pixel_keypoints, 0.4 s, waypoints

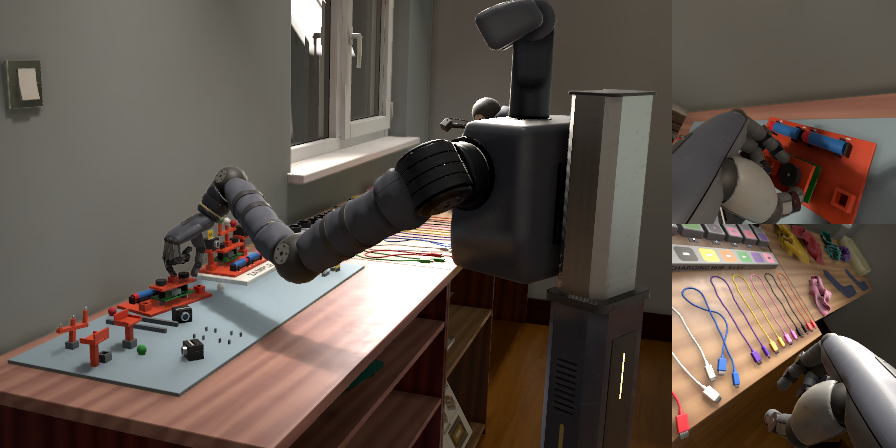R 371 -117 2198, 7 97 23, -9 -22 97, 13, tips 15 27 124, 15 66 126, 7 44 74, -10 40 66, -22 39 60. L -333 104 1771, -1 98 21, 96 -5 27, 16, tips 15 -25 124, 15 -69 125, 6 -44 74, -10 -40 66, -22 -39 59. Base. Camera 551, 2 -98 -21

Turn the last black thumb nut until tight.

R633369500636436502633433498t500500500i500500500m500500500r500500500l500500500 L348490500355570497342569503t500496500i500505500m500500500r500500500l500500500 B500500500
